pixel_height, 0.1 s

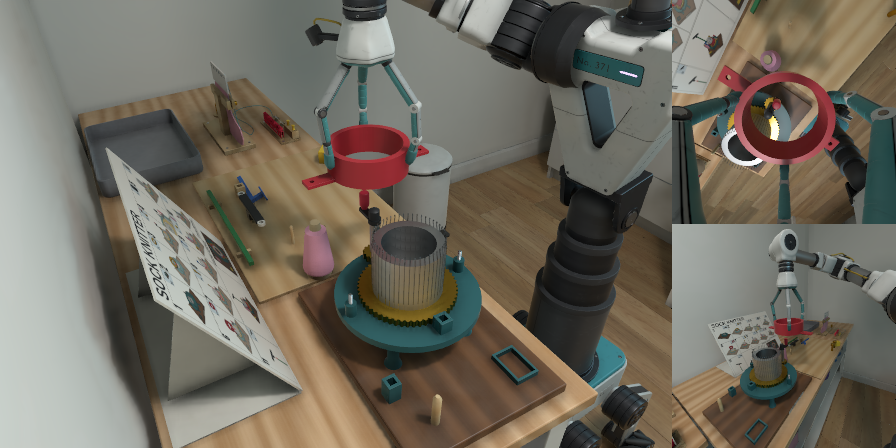R 30 383 730, 0 100 0, 85 0 53, 124, tips 0 -67 199, 60 35 200, -60 35 200. Base. Camera 648, -3 58 81, 100 5 0

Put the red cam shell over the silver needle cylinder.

R385157282499500500485t500529499i462477498m538477498
